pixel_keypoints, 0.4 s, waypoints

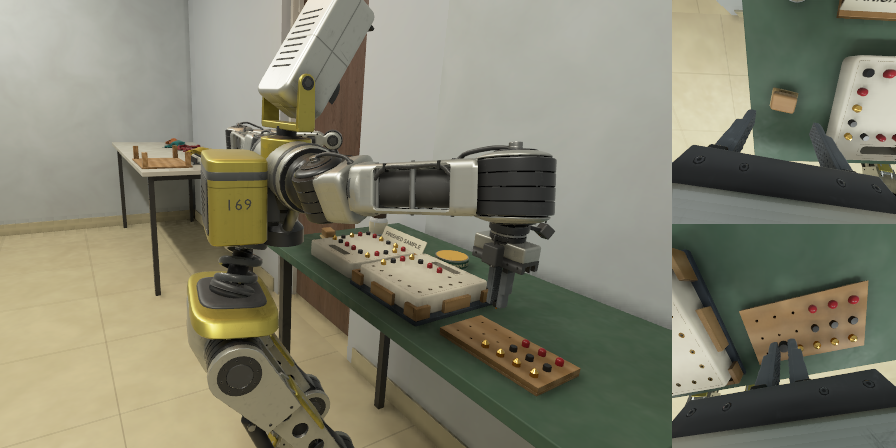R 308 143 837, -5 96 27, 52 26 -81, 12. L -20 -65 1438, -5 96 27, 35 27 -90, 76. Base. Camera 429, 5 -96 -27

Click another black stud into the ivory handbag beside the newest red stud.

R631485664620560651627564665 L495415500498474500488464500 B500500500
